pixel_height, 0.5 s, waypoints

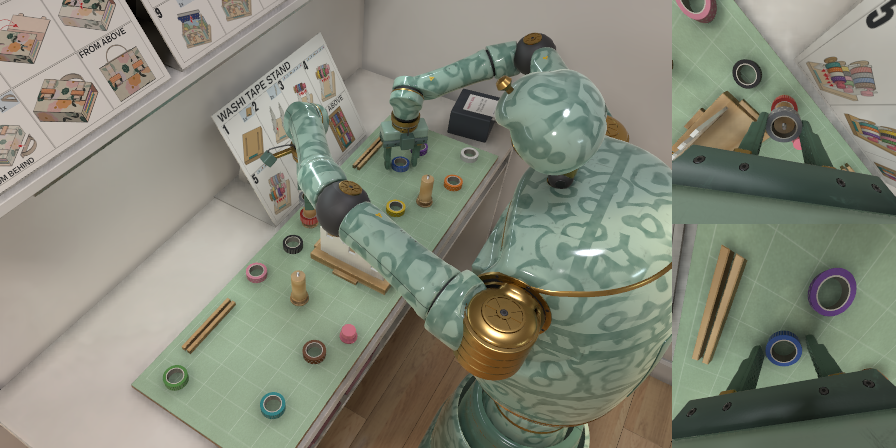R 171 1022 1175, 0 100 0, 99 0 16, 60. L -56 951 974, 0 100 -1, -6 1 100, 43. Base. Camera 1048, 0 73 68, 100 0 0

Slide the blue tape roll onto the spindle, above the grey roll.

R400161026 L309208057500500500490 B500500500
